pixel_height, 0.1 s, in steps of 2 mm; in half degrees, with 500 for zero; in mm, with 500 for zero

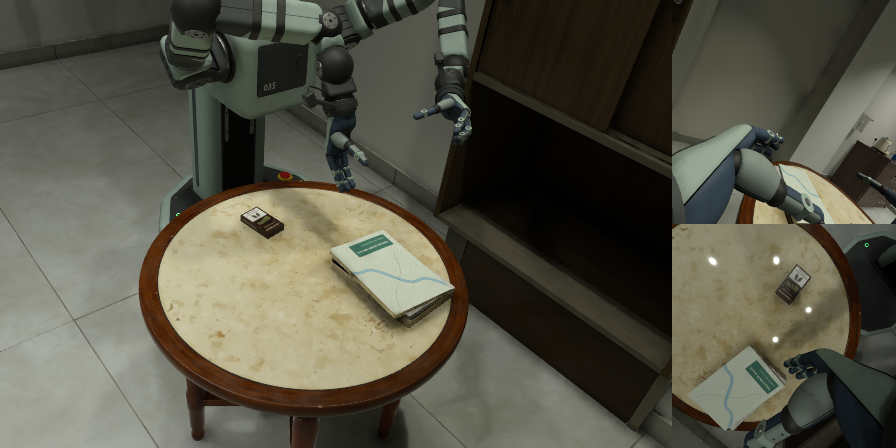R 94 627 969, 51 49 -70, -29 87 40, 81, tips 12 -10 103, 18 89 104, 3 89 105, -11 90 102. L 264 583 1114, -69 13 -71, -71 7 70, 81, tips 13 10 103, 18 -89 104, 3 -89 105, -11 -90 102. Camera 1340, 6 61 79, 100 -10 0

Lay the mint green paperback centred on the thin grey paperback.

done
